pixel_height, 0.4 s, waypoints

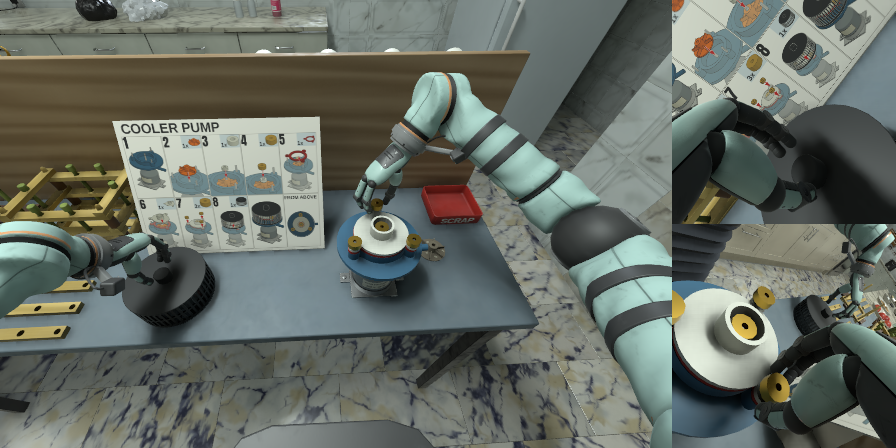R 82 373 373, 0 100 0, -90 0 -43, 27, tips 13 19 104, 20 59 105, 5 59 105. L -341 451 273, 1 100 0, -12 0 -99, 36, tips 13 -15 105, 20 -63 106, 5 -63 105. Base. Head -2 41. Camera 550, 0 76 65, 100 -1 0

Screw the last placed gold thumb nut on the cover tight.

R376202179501398500504t500498500i500502500m500502500 L155268099t500500500i500500500m500499500 B500500500
